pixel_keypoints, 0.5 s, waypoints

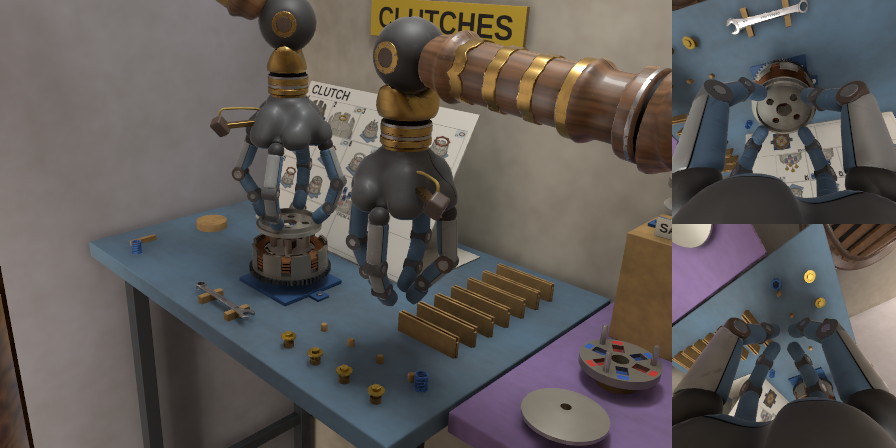R 78 77 831, -1 93 36, -85 -20 49, 24, tips 0 -22 179, 22 0 179, 0 22 178, -22 0 179. L -74 -24 1042, -2 93 37, -97 -11 23, 73, tips 0 45 178, 48 3 178, 3 -48 179, -48 -1 179. Base. Camera 1307, 1 -93 -36

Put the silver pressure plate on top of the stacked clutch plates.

R565455500574596501547584499i500500500m500499500r501501500 L451384505430490503477497507t500474489i462497483m497536484r538501483
